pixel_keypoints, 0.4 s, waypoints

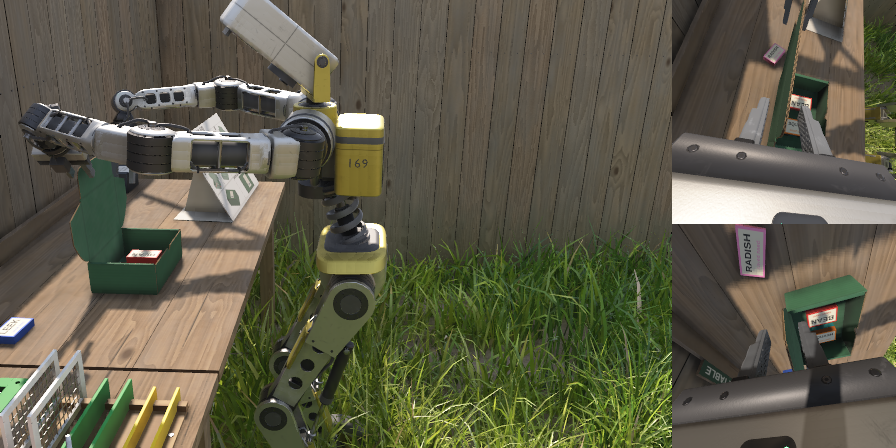R -581 -123 1745, -2 100 5, 100 3 -6, 36. L -591 -120 1476, 3 41 91, 100 -1 -3, 37. Base. Camera 1483, 2 -94 -35

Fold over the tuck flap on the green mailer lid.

R288370500285435499291436500 L229388514254427514246428513 B500500500
